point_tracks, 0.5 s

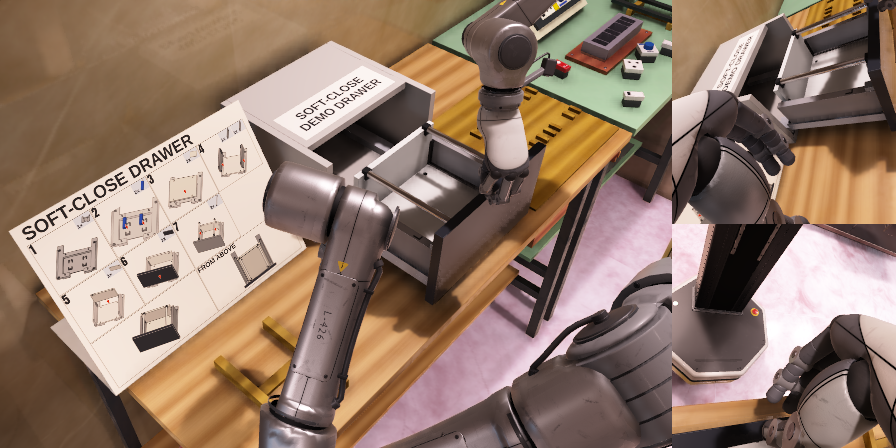R 259 -65 1113, -10 48 87, 18 87 -46, 14, tips 16 36 134, 26 66 136, 7 66 135, -11 44 71. L -5 43 961, 0 70 72, -13 71 -69, 46, tips 13 -20 134, 25 -82 136, 6 -82 135, -11 -82 131. Base. Camera 976, 0 -70 -71
0: (517.0, 140.4, 1.008)
1: (489.8, 174.8, 1.121)
2: (495.7, 192.1, 1.105)
3: (0.016, 0.036, 0.134)
4: (0.026, 0.066, 0.136)
5: (0.007, 0.066, 0.135)
6: (-0.011, 0.044, 0.071)
10: (330.7, 191.0, 0.875)
11: (328.2, 270.6, 0.938)
12: (334.6, 236.2, 0.984)
13: (0.013, -0.020, 0.134)
14: (0.025, -0.082, 0.136)
15: (0.006, -0.082, 0.135)
16: (-0.011, -0.082, 0.131)
base: (0.000, 0.000, 0.000)

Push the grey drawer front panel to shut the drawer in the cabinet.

0: (559.2, 160.2, 1.036)
1: (509.1, 187.0, 1.141)
2: (522.6, 202.5, 1.136)
5: (0.007, 0.066, 0.136)
10: (330.7, 191.2, 0.875)
11: (328.1, 270.8, 0.938)
12: (334.5, 236.3, 0.984)
13: (0.014, -0.019, 0.134)
